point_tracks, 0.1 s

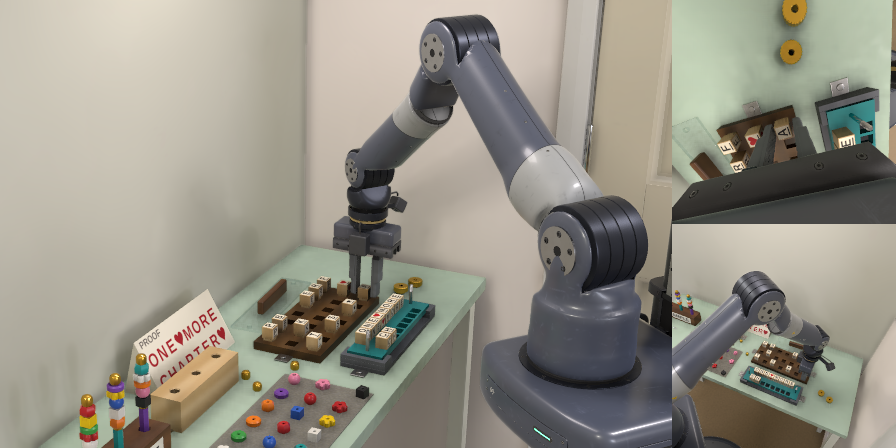R 52 113 1989, -2 94 35, 91 16 -38, 27. Base. Camera 836, 2 -94 -35
0: (366.6, 223.2, 1.948)
1: (352.2, 284.1, 1.998)
2: (376.5, 289.0, 1.980)
base: (0.000, 0.000, 0.000)

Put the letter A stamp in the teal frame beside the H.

0: (366.5, 223.1, 1.947)
1: (352.1, 284.1, 1.997)
2: (376.4, 288.9, 1.980)
